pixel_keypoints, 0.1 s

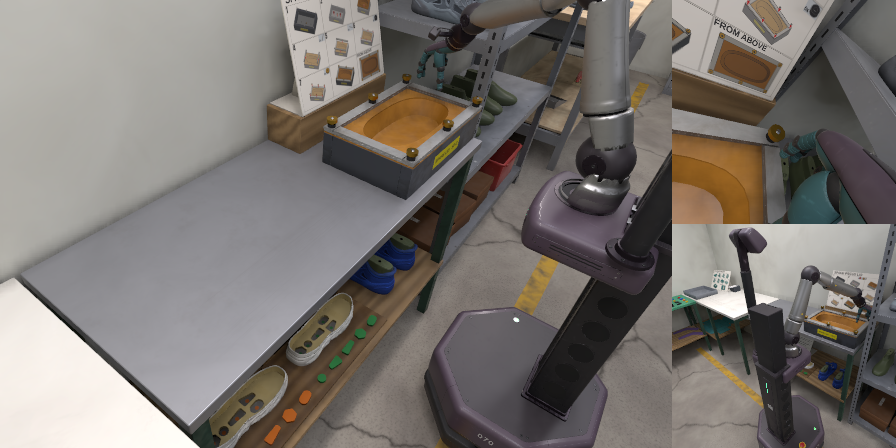R 288 -441 1395, -6 76 64, -42 -60 68, 85, tips 15 -4 125, 24 94 127, 6 98 126, -9 40 66, -22 39 60. Base. Camera 1509, 7 -77 -64

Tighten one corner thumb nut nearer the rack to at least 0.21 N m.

R598218502598286507581270497t500510500i500494499m500489500r500500500l500500500 B500500500
